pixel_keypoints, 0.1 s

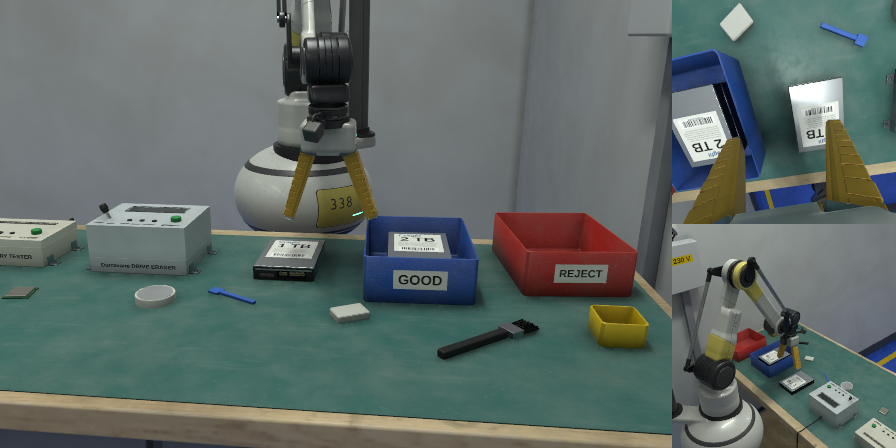R -9 -10 1045, 2 94 35, -100 -2 10, 111. Camera 1249, 0 -96 -29

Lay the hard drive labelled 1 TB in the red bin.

R466397512505500513431496514
